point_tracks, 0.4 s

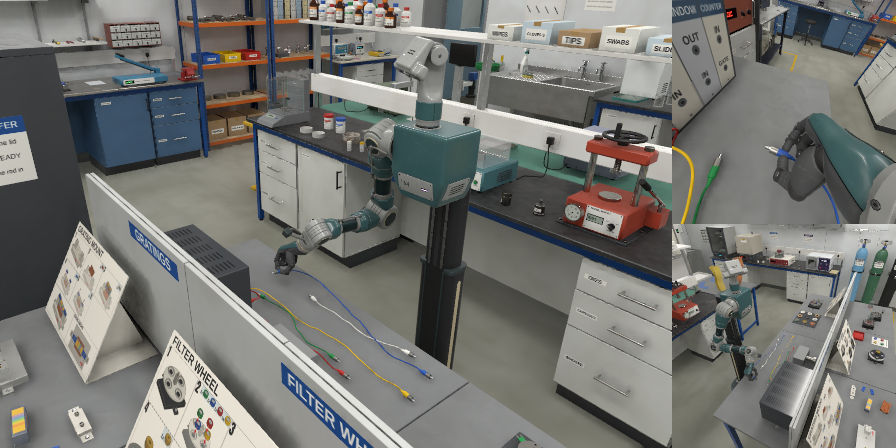R -191 170 1773, -34 93 15, -55 -33 77, 0, tips 18 36 106, 19 56 108, 6 45 61, -10 42 55, -22 42 50. Base. Camera 946, 1 -91 -42
0: (290.4, 240.3, 1.755)
1: (280.4, 274.1, 1.765)
2: (277.6, 271.7, 1.781)
3: (0.018, 0.036, 0.106)
4: (0.019, 0.056, 0.108)
5: (0.006, 0.045, 0.061)
6: (-0.010, 0.042, 0.055)
7: (-0.022, 0.042, 0.050)
base: (0.000, 0.000, 0.000)

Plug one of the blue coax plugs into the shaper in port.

0: (262.8, 238.7, 1.727)
1: (255.6, 274.1, 1.730)
2: (253.0, 272.3, 1.746)
3: (0.019, 0.045, 0.101)
4: (0.021, 0.045, 0.102)
5: (0.006, 0.045, 0.062)
6: (-0.010, 0.044, 0.055)
7: (-0.022, 0.042, 0.051)
